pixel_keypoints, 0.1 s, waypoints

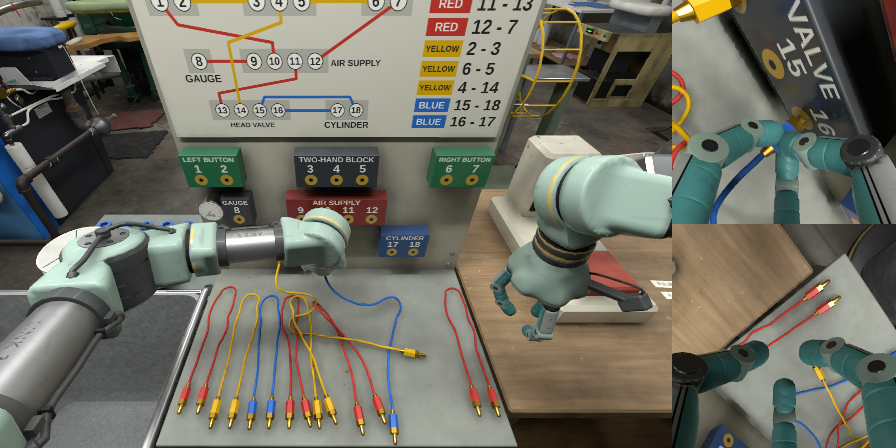R 291 140 504, 13 72 68, -93 32 -17, 27, tips 0 -21 146, 19 11 147, -18 11 146. L -28 76 742, -2 23 97, -4 -97 23, 1, tips 0 4 141, 11 -3 146, -11 -3 145. Base. Head 0 40. Camera 1532, 0 -76 -65

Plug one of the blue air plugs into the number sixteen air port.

R712559501701624502674643500t500500501i500500500m500500500 L485538503486537504486556504t500489493i473512479m527513480 B500500500 E502500
